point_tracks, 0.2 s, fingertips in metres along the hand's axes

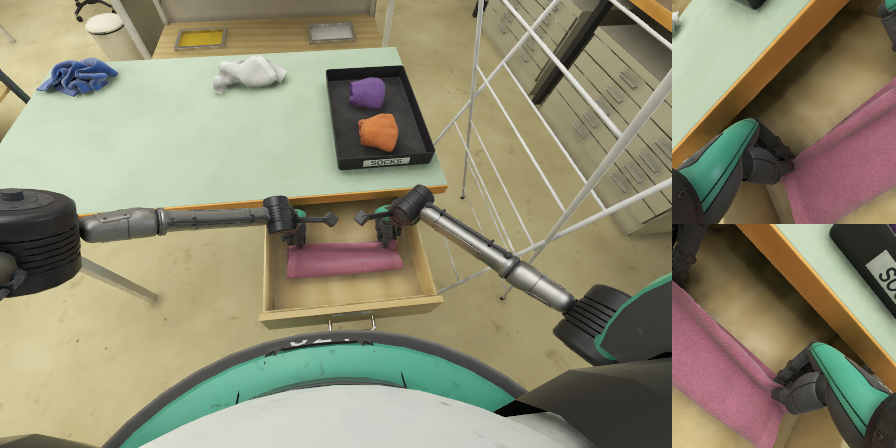R 128 43 752, 7 75 66, -21 -64 74, 2, tips 17 33 125, 22 51 126, 1 50 126, -13 47 122, -27 49 109. L -96 49 747, -1 71 71, -1 71 -71, 0, tips 16 -39 125, 22 -51 126, 3 -49 126, -13 -47 121, -27 -49 110. Base. Head -6 57. Camera 1367, 0 -50 -87
0: (385.0, 203.6, 0.673)
1: (384.2, 241.8, 0.744)
2: (381.4, 236.2, 0.761)
3 thumb: (0.017, 0.033, 0.125)
4 index: (0.022, 0.051, 0.126)
5 middle: (0.001, 0.050, 0.126)
6 ring: (-0.013, 0.047, 0.122)
7 little: (-0.027, 0.049, 0.109)
10: (294.6, 207.8, 0.663)
11: (298.5, 244.2, 0.740)
12: (299.3, 238.6, 0.754)
13 thumb: (0.016, -0.039, 0.125)
14 index: (0.022, -0.051, 0.126)
15 middle: (0.003, -0.049, 0.126)
16 ring: (-0.013, -0.047, 0.121)
17 little: (-0.027, -0.049, 0.110)
base: (0.000, 0.000, 0.000)
head: (-0.101, 1.001)

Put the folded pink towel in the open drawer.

0: (385.2, 203.7, 0.673)
1: (384.3, 241.6, 0.745)
2: (381.8, 236.5, 0.760)
3 thumb: (0.020, 0.073, 0.105)
4 index: (0.019, 0.029, 0.115)
5 middle: (0.004, 0.039, 0.120)
6 ring: (-0.013, 0.049, 0.122)
7 little: (-0.027, 0.050, 0.110)
10: (294.3, 208.4, 0.663)
11: (298.2, 244.7, 0.741)
12: (298.9, 239.1, 0.755)
13 thumb: (0.021, -0.077, 0.104)
14 index: (0.018, -0.028, 0.115)
15 middle: (0.005, -0.039, 0.120)
16 ring: (-0.013, -0.048, 0.122)
17 little: (-0.028, -0.051, 0.110)
